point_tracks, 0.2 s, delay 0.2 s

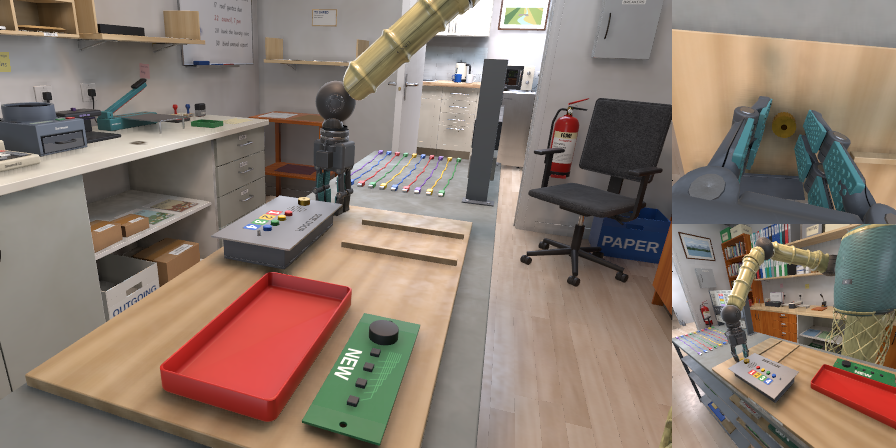R -8 -47 1079, -3 94 34, 85 20 -49, 38. Camera 367, 3 -94 -34
0: (333.1, 151.7, 1.038)
1: (321.2, 200.6, 1.093)
2: (342.3, 205.1, 1.064)

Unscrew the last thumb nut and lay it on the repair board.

0: (333.4, 141.4, 1.031)
1: (321.5, 191.1, 1.086)
2: (342.4, 195.6, 1.056)
